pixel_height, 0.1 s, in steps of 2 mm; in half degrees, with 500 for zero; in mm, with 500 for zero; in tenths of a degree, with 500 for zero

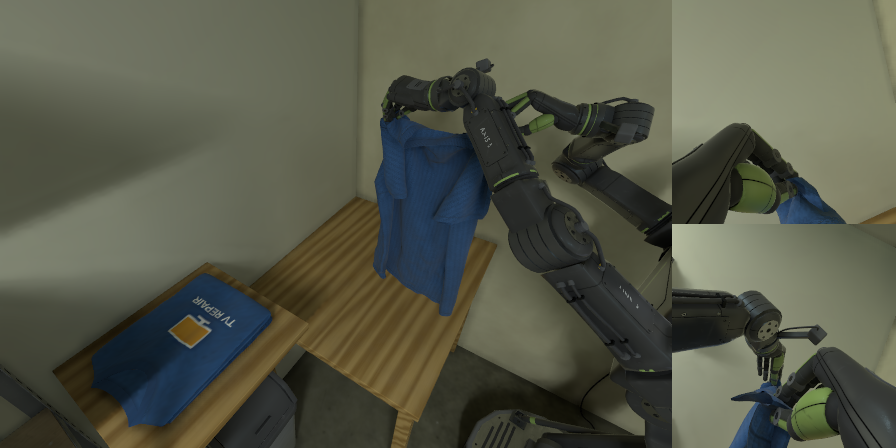R 335 261 663, -78 59 22, -51 -79 34, 1, tips 14 37 125, 21 52 126, 4 54 126, -12 47 122, -28 49 109. L 143 262 792, -19 79 58, 70 53 -48, 0, tips 14 -40 125, 22 -52 126, 5 -50 125, -13 -47 121, -28 -49 109. Base. Camera 1745, -1 60 80, 100 2 0

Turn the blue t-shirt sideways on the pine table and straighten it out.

R497128742500500500499t504535483i498480491m501490495r500501500l500500500 L396111742t505468485i496520491m500507496r500500500l500500500 B500500500
